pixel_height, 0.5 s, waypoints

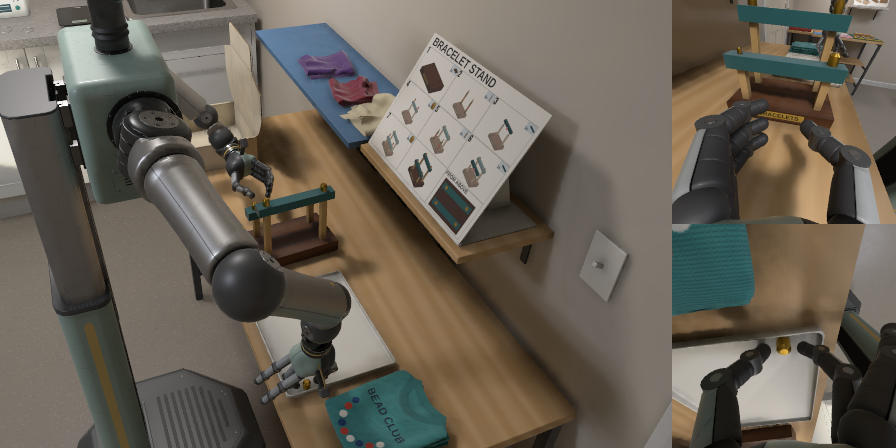R -24 1087 845, -11 98 18, -93 -4 -36, 30, tips 0 -25 145, 23 102 130, 0 23 146, -23 102 130. L -184 1023 1458, 56 26 -79, -82 0 -58, 36, tips 0 28 144, 23 -26 147, 0 -26 146, -23 -26 146. Base. Camera 1113, 2 61 79, 100 -3 0

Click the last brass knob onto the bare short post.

R306381022500500500499t500500501i500499501m500500500r500499500 L258190090t500501500i500500500m500500500r500500500
